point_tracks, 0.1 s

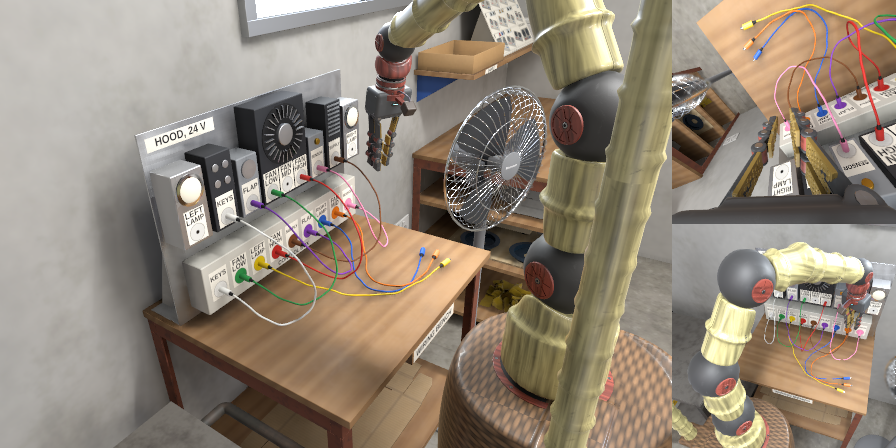R 106 -157 1211, -6 79 61, -87 25 -41, 19. Camera 679, -4 -88 -47
0: (385.5, 111.2, 1.137)
1: (386.1, 155.8, 1.219)
2: (372.3, 159.1, 1.203)

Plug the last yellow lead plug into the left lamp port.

0: (392.9, 120.4, 1.134)
1: (395.9, 165.1, 1.213)
2: (380.8, 167.6, 1.203)
